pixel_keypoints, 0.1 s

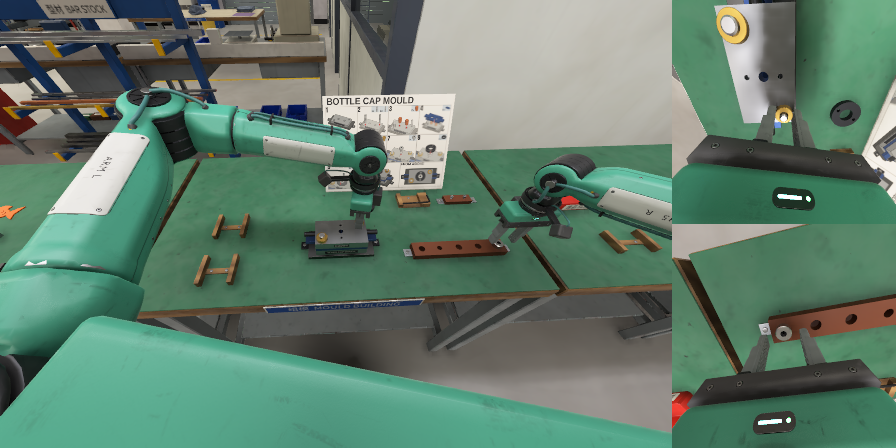R 452 38 603, 1 64 77, -100 4 -2, 46. L 65 -10 613, 0 64 77, 17 -76 63, 24. Camera 543, 0 -64 -77

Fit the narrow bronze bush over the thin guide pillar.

R695473501 L525446507521491494523499519
